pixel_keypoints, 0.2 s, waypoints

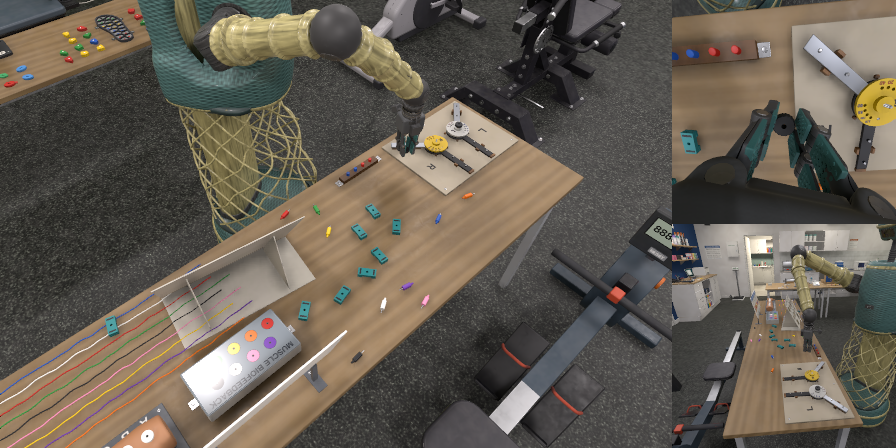R 243 -267 1621, -1 62 79, 94 -27 22, 24. Base. Camera 1232, 0 -61 -79

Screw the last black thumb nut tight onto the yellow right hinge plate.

R579338507573381508577376506 B500500500
